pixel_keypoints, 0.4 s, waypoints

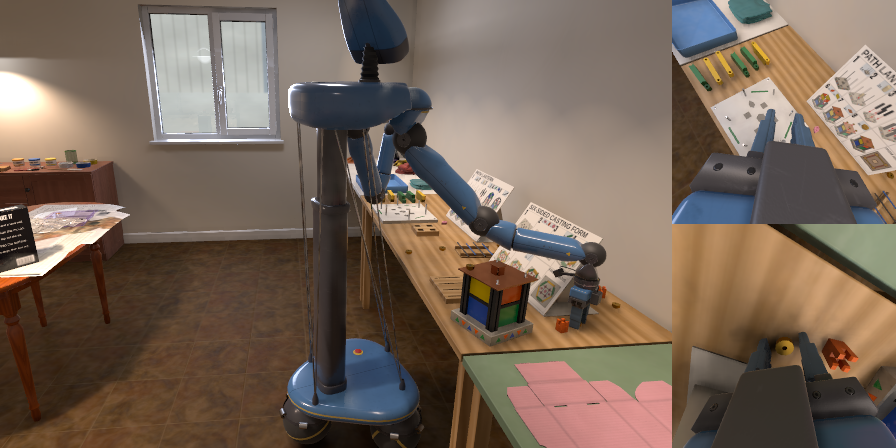R 750 302 1359, -1 95 31, -74 20 -64, 42. L 371 -352 2248, 47 43 77, 79 20 -59, 26. Base. Camera 1523, 1 -95 -31

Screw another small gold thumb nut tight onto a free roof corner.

R746592500741642493737647507 L562376500 B500500500
